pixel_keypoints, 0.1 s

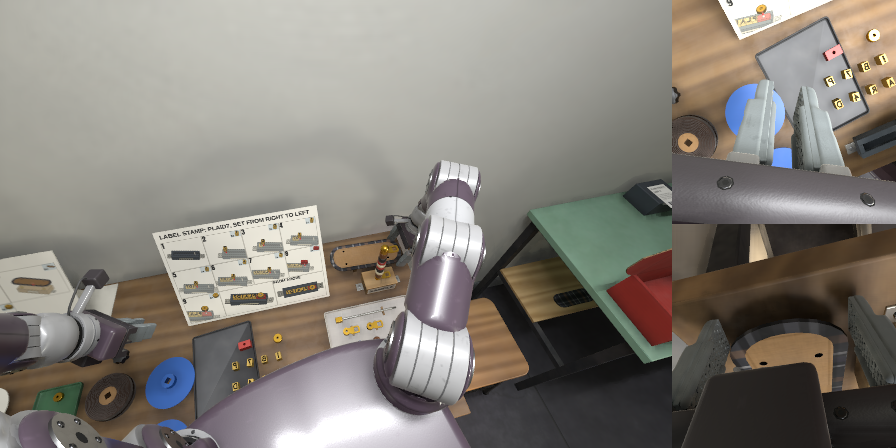R 204 88 1008, -31 62 72, 18 78 -60, 94. L -377 203 581, 13 25 96, 94 27 -20, 18. Base. Head -23 53. Camera 880, 0 -60 -80

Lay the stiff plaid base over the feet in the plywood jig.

R575505500553517500563559500 L249664500 B500500500
